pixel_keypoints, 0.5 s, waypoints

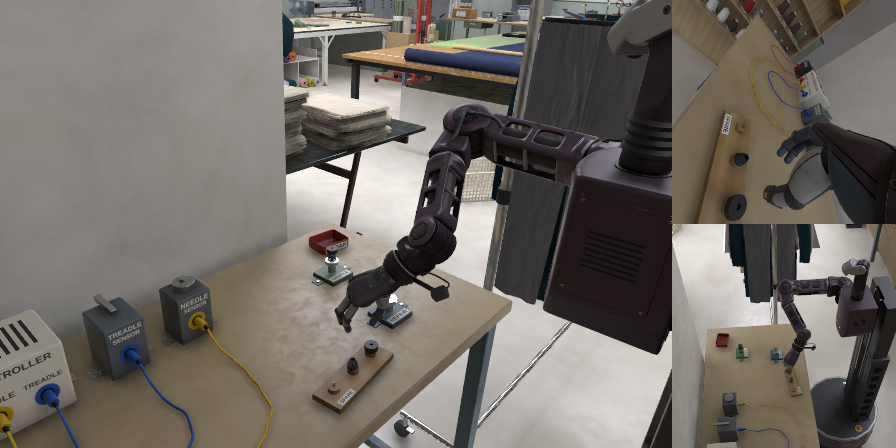R 45 178 932, -16 77 62, -94 6 -33, 36, tips 13 15 105, 20 64 105, 5 64 105, -8 34 55, -18 33 50. Base. Camera 667, 2 -90 -44

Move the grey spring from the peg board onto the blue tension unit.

R533615481529670491505684485t500500500i500499500m500500500r500500499l501500500 B500500500
